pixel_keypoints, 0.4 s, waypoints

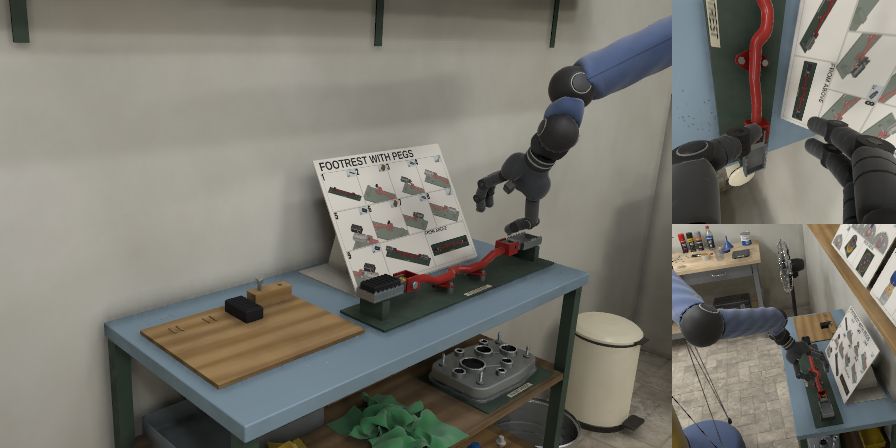R 368 -21 1530, -26 60 76, -61 -71 35, 56, tips 0 -40 176, 15 39 178, -15 39 178. Camera 1370, 3 -96 -28

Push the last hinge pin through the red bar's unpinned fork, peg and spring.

R638447448616519447593474445t500500500i500500500m500500500
